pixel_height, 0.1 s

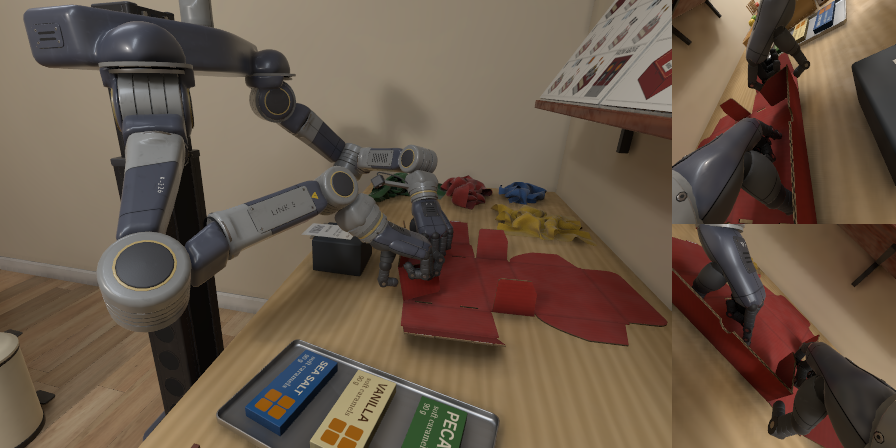R 139 340 609, 17 99 1, 98 -17 4, 31, tips 16 15 107, 16 79 107, 6 44 74, -10 40 66, -21 39 60. L 191 365 752, 0 100 0, -13 0 99, 67, tips 15 9 123, 15 -102 125, 6 -44 74, -10 -41 66, -21 -39 60. Base. Camera 378, 0 34 94, 100 1 0

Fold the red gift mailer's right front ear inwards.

R412284037500500500499t499499500i500500500m500500500r500500500l500500500 L422262013500500500495t500495501i501498500m500500500r500500500l500500500 B500500500
